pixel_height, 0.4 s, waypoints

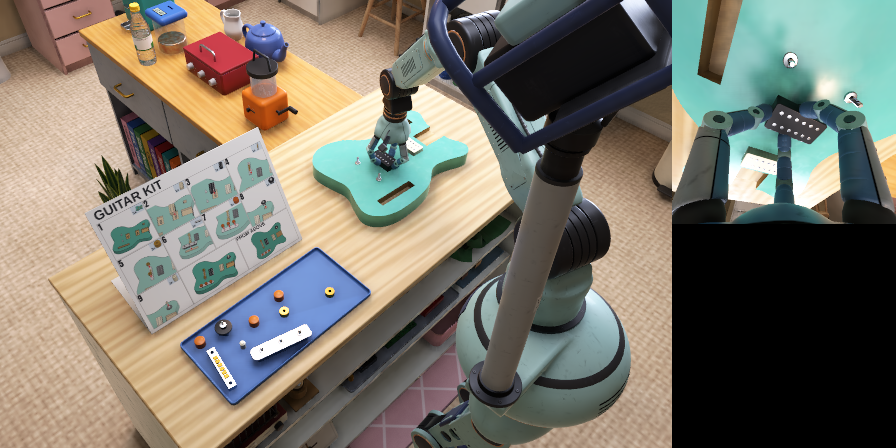R 154 1043 1193, -2 100 3, -64 -4 77, 37, tips 0 -23 145, 24 15 146, -23 14 146. Base. Camera 1105, 1 74 68, 100 -1 0

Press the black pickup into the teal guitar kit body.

R387162052500500500484t500532480i455477464m545477462 B499500500
